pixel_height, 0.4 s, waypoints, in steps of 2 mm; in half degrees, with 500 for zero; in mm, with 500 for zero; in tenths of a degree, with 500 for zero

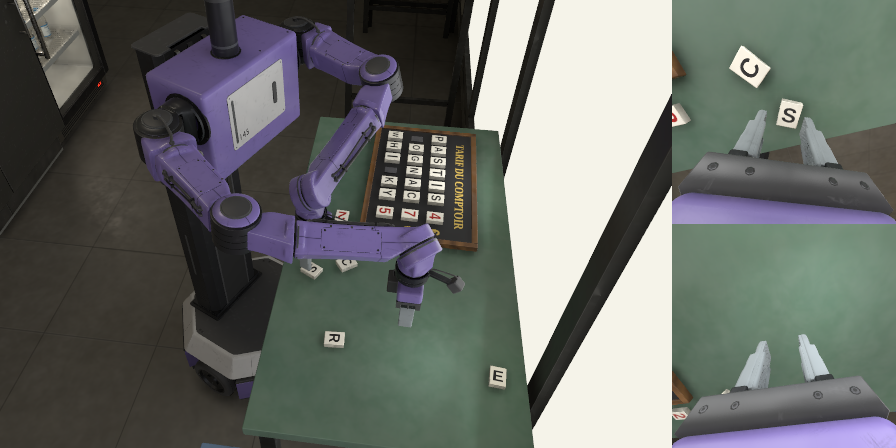R 155 1004 717, 0 100 1, -16 1 -99, 41. L -48 1028 891, 0 100 1, -57 1 -82, 48. Base. Camera 1896, 0 72 70, 100 -1 0

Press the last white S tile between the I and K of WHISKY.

R405312446499500500500 L310259432499502500500 B500500500
